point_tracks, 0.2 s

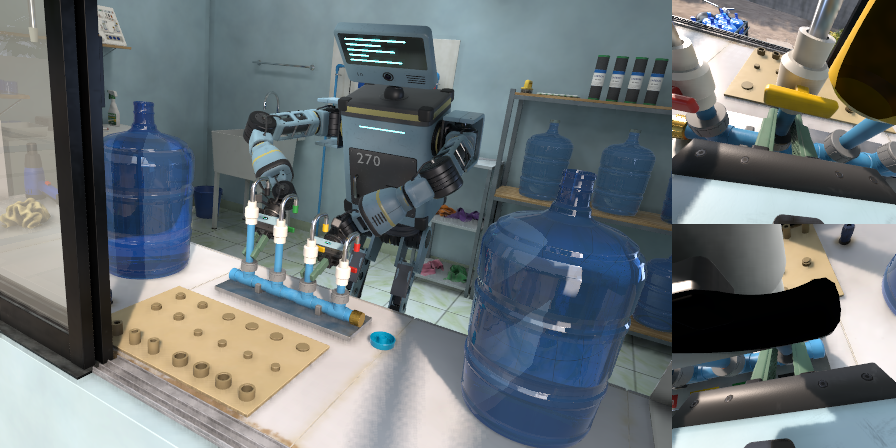R -243 83 1346, -44 81 -40, -85 -23 47, 20. L -72 132 1256, -49 57 -66, -87 -23 44, 20. Base. Camera 608, 10 -95 -29
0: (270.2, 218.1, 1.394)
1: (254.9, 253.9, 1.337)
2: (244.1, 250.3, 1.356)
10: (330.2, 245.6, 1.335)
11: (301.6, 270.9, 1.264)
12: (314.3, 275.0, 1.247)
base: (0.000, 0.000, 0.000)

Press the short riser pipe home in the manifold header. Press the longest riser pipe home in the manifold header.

0: (270.3, 219.0, 1.393)
1: (258.5, 256.1, 1.332)
2: (241.2, 250.2, 1.362)
10: (330.7, 245.8, 1.334)
11: (298.3, 270.2, 1.270)
12: (318.6, 277.0, 1.242)
